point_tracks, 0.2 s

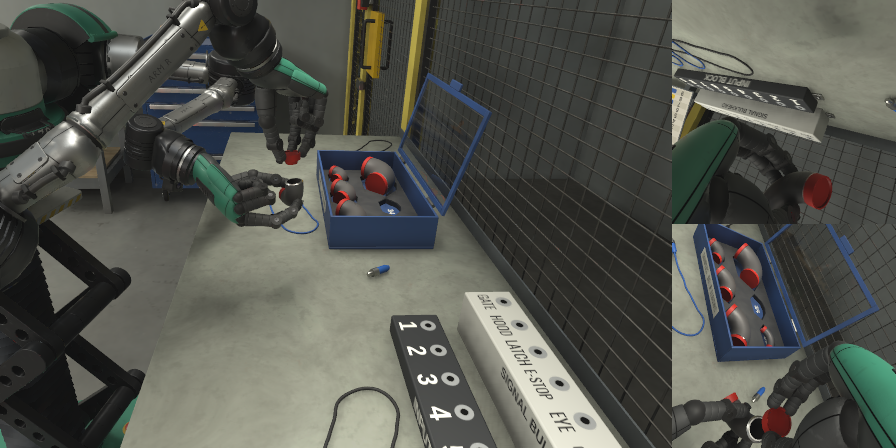R -65 -104 670, 3 89 45, 60 -37 71, 19, tips 15 28 124, 24 61 125, 6 64 125, -10 42 56, -22 42 51. L -69 -46 714, 96 -15 25, -23 -91 35, 18, tips 12 -34 123, 24 -67 126, 6 -68 126, -10 -43 56, -22 -42 51. Base. Camera 462, 5 -89 -45
0: (281.8, 58.9, 0.617)
1: (279.3, 152.3, 0.656)
2: (298.0, 144.9, 0.684)
3: (0.015, 0.028, 0.124)
4: (0.024, 0.061, 0.125)
5: (0.006, 0.064, 0.125)
6: (-0.010, 0.042, 0.056)
7: (-0.022, 0.042, 0.051)
10: (206.2, 203.5, 0.684)
11: (286.0, 181.1, 0.721)
12: (291.1, 203.7, 0.707)
13: (0.012, -0.034, 0.123)
14: (0.024, -0.067, 0.126)
15: (0.006, -0.068, 0.126)
16: (-0.010, -0.043, 0.056)
17: (-0.022, -0.042, 0.051)
base: (0.000, 0.000, 0.000)

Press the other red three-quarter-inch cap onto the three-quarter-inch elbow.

0: (282.5, 68.3, 0.620)
1: (284.0, 159.0, 0.666)
2: (295.6, 154.0, 0.684)
3: (0.016, 0.041, 0.120)
4: (0.023, 0.055, 0.123)
5: (0.006, 0.058, 0.123)
10: (206.2, 203.2, 0.684)
11: (286.9, 185.2, 0.718)
12: (290.0, 199.0, 0.710)
13: (0.018, -0.064, 0.108)
14: (0.021, -0.051, 0.121)
15: (0.005, -0.051, 0.120)
